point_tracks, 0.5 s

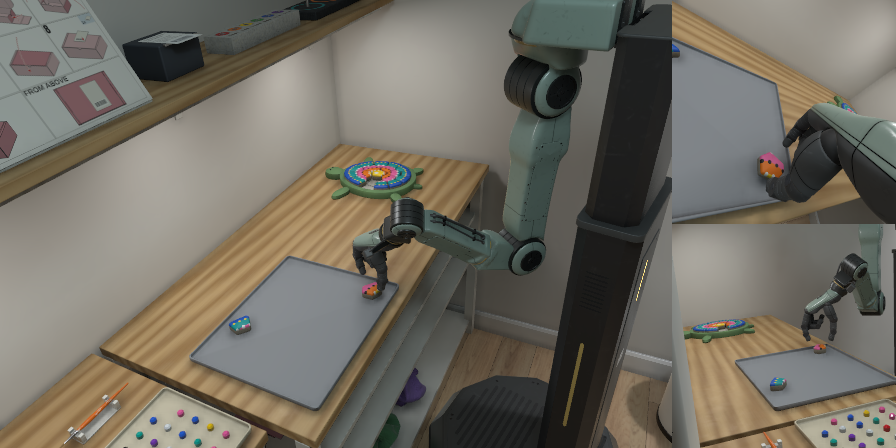R 89 133 1333, 8 83 55, -52 -43 74, 38, tips 19 17 149, 20 95 150, 8 52 90, -13 48 79. Base. Camera 893, -9 -84 -53
0: (367.9, 236.6, 1.267)
1: (376.9, 281.5, 1.312)
2: (363.8, 269.9, 1.354)
3: (0.019, 0.017, 0.149)
4: (0.020, 0.095, 0.150)
5: (0.008, 0.052, 0.090)
6: (-0.013, 0.048, 0.079)
base: (0.000, 0.000, 0.000)

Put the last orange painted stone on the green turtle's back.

0: (368.5, 247.1, 1.283)
1: (376.2, 290.1, 1.331)
2: (365.3, 280.4, 1.366)
3: (0.019, 0.023, 0.149)
4: (0.020, 0.087, 0.150)
5: (0.008, 0.052, 0.089)
6: (-0.013, 0.048, 0.080)
